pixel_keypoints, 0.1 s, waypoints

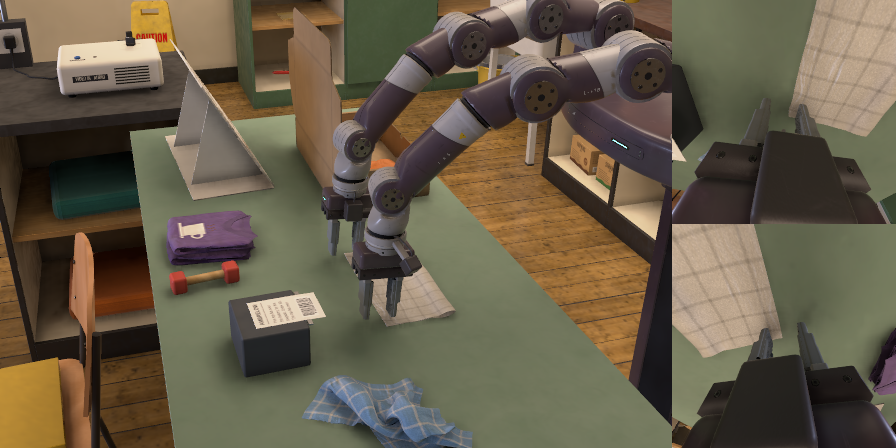R 17 45 1611, -8 89 45, -96 5 -26, 38. L 73 147 1414, -6 90 44, 96 -6 26, 38. Base. Camera 815, -1 -89 -47

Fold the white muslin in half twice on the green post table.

R509432492520514492492517493 L547515491555606491524609491 B500499500
